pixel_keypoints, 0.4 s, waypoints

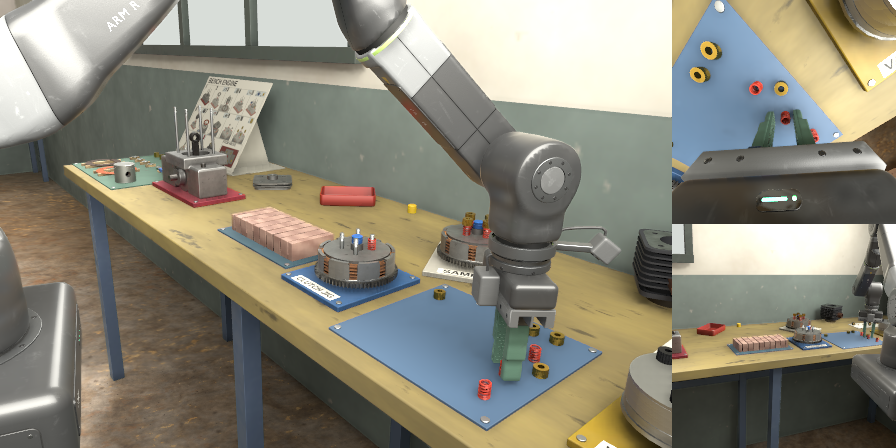R 198 159 625, -2 95 31, 1 31 -95, 26. Base. Camera 360, 2 -95 -31

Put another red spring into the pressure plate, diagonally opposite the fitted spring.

R680547496664681485672701509 B500500500
